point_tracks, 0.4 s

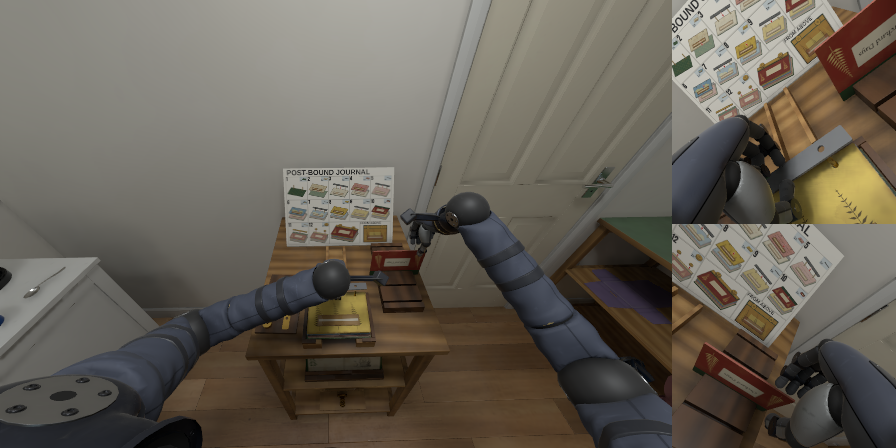R 228 61 627, -1 78 63, -2 -63 78, 29, tips 15 24 124, 21 69 126, 4 69 126, -12 70 122, -28 71 109. L 5 182 638, 0 75 67, 2 67 -75, 8, tips 18 -30 106, 18 -62 108, 7 -43 67, -10 -41 59, -21 -41 54. Base. Camera 632, 0 -78 -63
0: (428.0, 210.1, 0.551)
1: (419.3, 251.4, 0.608)
2: (413.9, 238.9, 0.646)
3: (0.015, 0.024, 0.124)
4: (0.021, 0.069, 0.126)
5: (0.004, 0.069, 0.126)
6: (-0.012, 0.070, 0.122)
7: (-0.028, 0.071, 0.109)
10: (336.8, 260.3, 0.558)
11: (336.7, 291.4, 0.627)
12: (336.5, 282.9, 0.648)
13: (0.018, -0.030, 0.106)
14: (0.018, -0.062, 0.108)
15: (0.007, -0.043, 0.067)
16: (-0.010, -0.041, 0.059)
17: (-0.021, -0.041, 0.054)
base: (0.000, 0.000, 0.000)

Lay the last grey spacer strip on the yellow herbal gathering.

0: (428.0, 210.1, 0.551)
1: (419.4, 251.4, 0.607)
2: (413.9, 238.8, 0.646)
10: (335.9, 264.3, 0.555)
11: (336.3, 293.3, 0.629)
12: (336.3, 285.6, 0.646)
13: (0.017, -0.032, 0.105)
14: (0.018, -0.058, 0.106)
17: (-0.021, -0.040, 0.054)
